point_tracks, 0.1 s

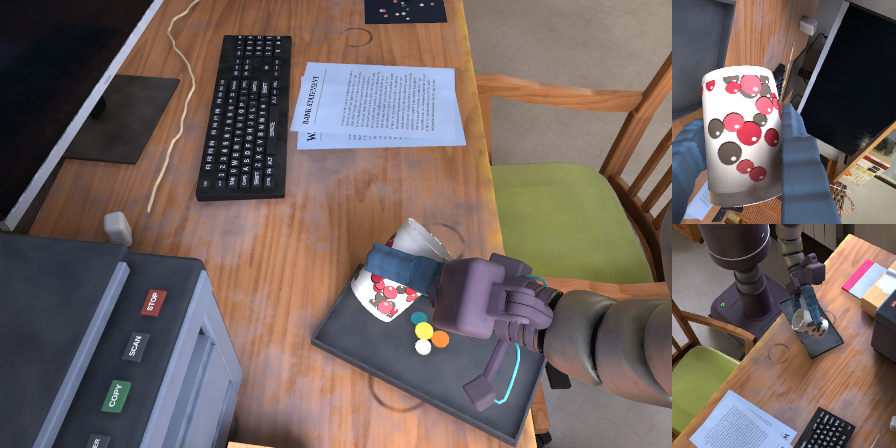R 53 44 675, -73 -24 63, -57 -29 -77, 78. Camera 688, -3 -63 -78
0: (468.2, 291.6, 0.599)
1: (399.2, 268.7, 0.713)
2: (357.7, 249.1, 0.638)

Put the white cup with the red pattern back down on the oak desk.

0: (460.6, 289.8, 0.600)
1: (389.9, 265.0, 0.709)
2: (350.1, 254.9, 0.640)
